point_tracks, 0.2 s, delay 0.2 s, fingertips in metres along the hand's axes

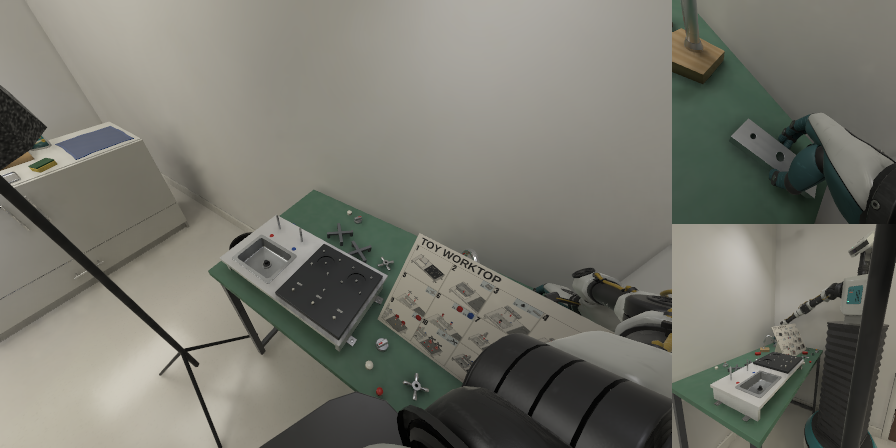R 616 258 798, -7 70 71, 26 -67 69, 42, tips 15 19 124, 23 80 127, 9 73 127, -10 43 56, -22 42 51. Base. Head -30 44. Camera 1568, 0 -72 -70
0: (563.6, 286.8, 0.713)
1: (539.5, 316.9, 0.776)
2: (533.9, 298.7, 0.819)
3 thumb: (0.015, 0.019, 0.124)
4 index: (0.023, 0.080, 0.127)
5 middle: (0.009, 0.073, 0.127)
6 ring: (-0.010, 0.043, 0.056)
7 little: (-0.022, 0.042, 0.051)
base: (0.000, 0.000, 0.000)
head: (-0.525, 0.767)

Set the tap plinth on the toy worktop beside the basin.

0: (563.6, 287.1, 0.713)
1: (540.2, 319.8, 0.771)
2: (533.2, 296.7, 0.825)
3 thumb: (0.015, 0.011, 0.124)
4 index: (0.023, 0.083, 0.125)
5 middle: (0.008, 0.083, 0.125)
6 ring: (-0.010, 0.041, 0.061)
7 little: (-0.022, 0.040, 0.056)
head: (-0.523, 0.767)
